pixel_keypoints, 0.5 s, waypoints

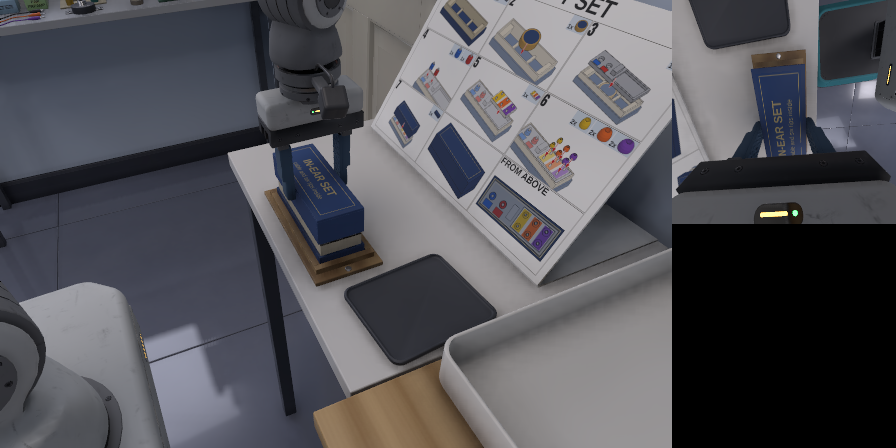R -26 -53 607, 3 77 64, -92 27 -29, 58. Camera 417, -2 -77 -64

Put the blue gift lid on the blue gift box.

R474311511506433509451455511
